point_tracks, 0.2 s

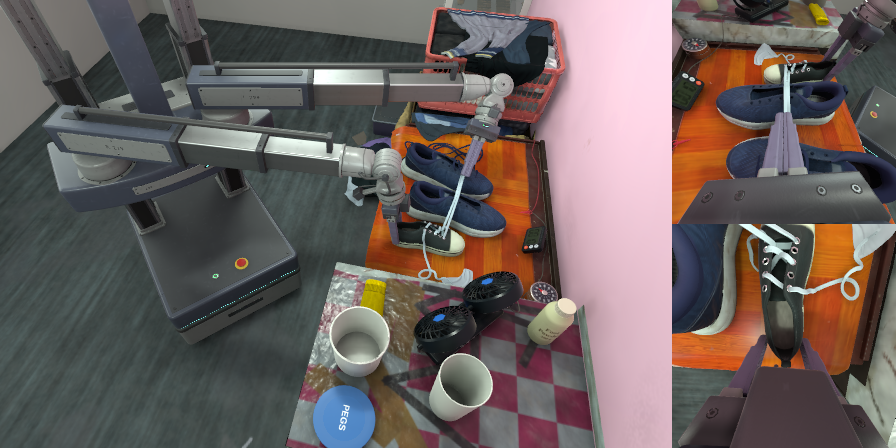R 165 20 1089, 21 63 74, -25 77 -59, 48. L 357 -143 1111, -33 94 9, -94 -33 1, 0. Camera 912, -1 -61 -80
0: (391.6, 200.3, 0.999)
1: (398.4, 220.7, 1.109)
2: (394.4, 240.5, 1.069)
10: (481.3, 128.9, 1.100)
11: (461.9, 169.7, 1.111)
12: (468.8, 172.1, 1.111)

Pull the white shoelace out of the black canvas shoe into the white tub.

0: (391.8, 200.6, 0.999)
1: (398.2, 222.3, 1.106)
2: (394.7, 239.4, 1.071)
10: (481.6, 128.7, 1.100)
11: (460.0, 168.8, 1.111)
12: (471.1, 172.7, 1.111)
